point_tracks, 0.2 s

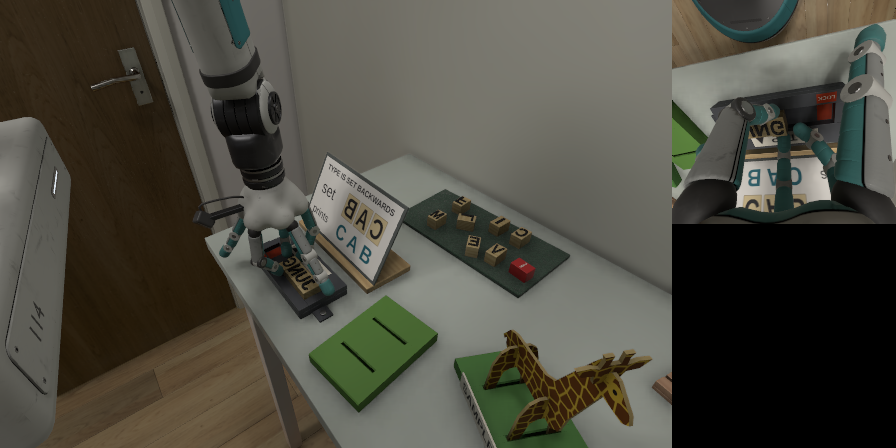R -81 57 661, 13 80 59, 52 -56 65, 28, tips 0 -22 147, 104 -34 137, 12 16 145, -13 19 147, -104 -34 137. Base. Camera 482, -7 -79 -61
0: (268.8, 195.8, 0.591)
1: (276.1, 266.9, 0.646)
2: (293.7, 248.9, 0.677)
3: (0.000, -0.022, 0.147)
4: (0.104, -0.034, 0.137)
5: (0.012, 0.016, 0.145)
6: (-0.013, 0.019, 0.147)
7: (-0.104, -0.034, 0.137)
base: (0.000, 0.000, 0.000)

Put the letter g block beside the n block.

0: (268.7, 195.7, 0.591)
1: (278.9, 263.9, 0.651)
2: (291.0, 251.5, 0.672)
3: (0.000, -0.019, 0.145)
4: (0.106, -0.034, 0.136)
5: (0.011, 0.016, 0.145)
6: (-0.013, 0.015, 0.145)
7: (-0.106, -0.034, 0.136)
